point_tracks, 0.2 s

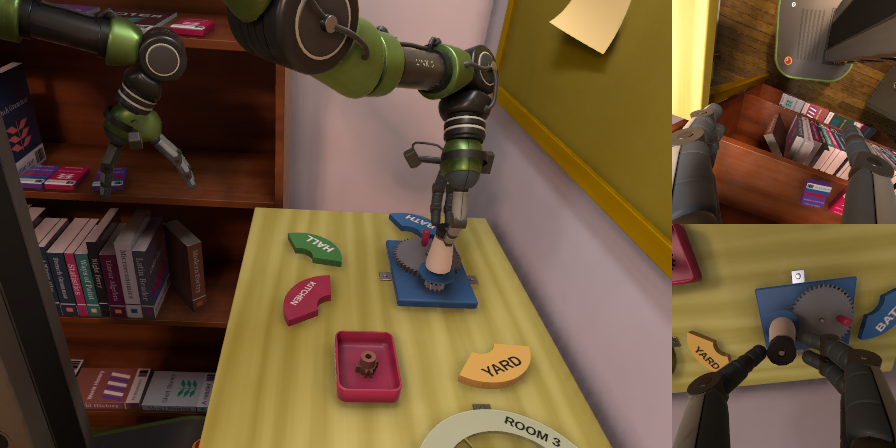R 178 5 804, -7 85 53, 0 -53 85, 38, tips 0 -28 145, 12 27 146, -12 27 146. L -340 -71 901, 2 84 54, -96 17 -23, 126, tips 0 75 145, 12 -74 147, -12 -74 147. Camera 1339, 7 -85 -51
0: (460.5, 157.9, 0.740)
1: (448.9, 235.8, 0.779)
2: (442.0, 216.6, 0.828)
3: (0.000, -0.028, 0.145)
4: (0.012, 0.027, 0.146)
5: (-0.012, 0.027, 0.146)
10: (131.1, 120.5, 0.837)
11: (104.4, 190.0, 0.885)
12: (188.7, 177.6, 0.918)
13: (0.000, 0.075, 0.145)
14: (0.012, -0.074, 0.147)
15: (-0.012, -0.074, 0.147)

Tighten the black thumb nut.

0: (459.5, 157.6, 0.740)
1: (458.8, 234.5, 0.783)
2: (431.5, 218.4, 0.821)
3: (0.000, -0.027, 0.145)
10: (131.3, 120.5, 0.837)
11: (104.5, 190.1, 0.885)
12: (188.8, 177.6, 0.918)
